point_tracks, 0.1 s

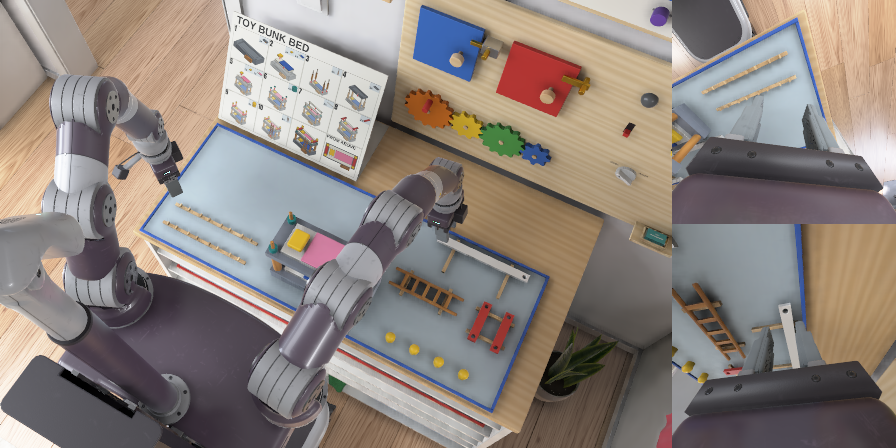R 259 13 1544, 15 51 85, 47 -79 39, 33. L -381 -101 1513, 1 43 90, -47 -80 38, 56. Base. Camera 2188, -1 -43 -90
0: (444.7, 201.3, 1.443)
1: (440.8, 237.7, 1.534)
2: (449.9, 219.7, 1.555)
10: (156.1, 151.6, 1.405)
11: (163.1, 166.4, 1.528)
12: (175.6, 191.9, 1.499)
base: (0.000, 0.000, 0.000)

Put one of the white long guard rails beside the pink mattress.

0: (444.7, 206.4, 1.467)
1: (442.1, 241.8, 1.559)
2: (451.0, 223.9, 1.579)
10: (156.0, 151.6, 1.405)
11: (162.9, 166.5, 1.528)
12: (175.4, 191.9, 1.499)
